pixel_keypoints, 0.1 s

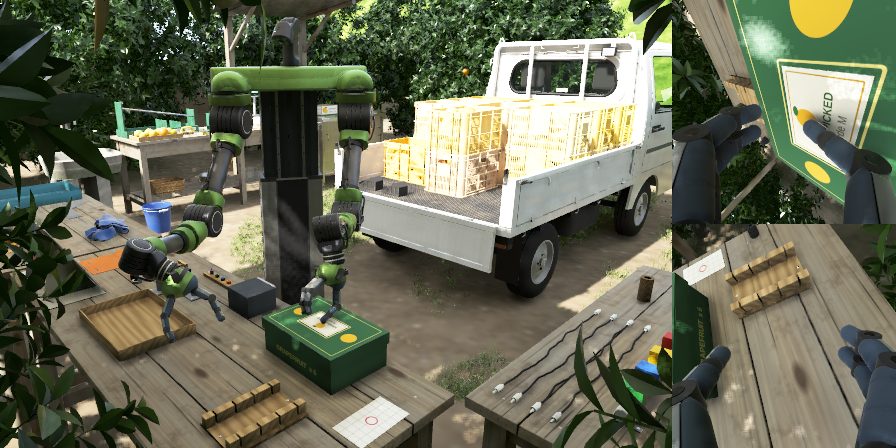R -347 251 1260, 44 85 -28, -87 32 -38, 109, tips 0 -63 146, 12 62 147, -12 62 147. L -52 239 1356, -36 87 -34, 72 50 48, 41, tips 0 28 145, 12 -30 147, -12 -30 147. Base. Camera 1590, -1 -95 -30

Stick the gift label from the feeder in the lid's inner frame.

R343586500385634501332667499t500500500i500500500m500500500 L496559495489627497470611494t500506501i500500500m500500500 B500500500
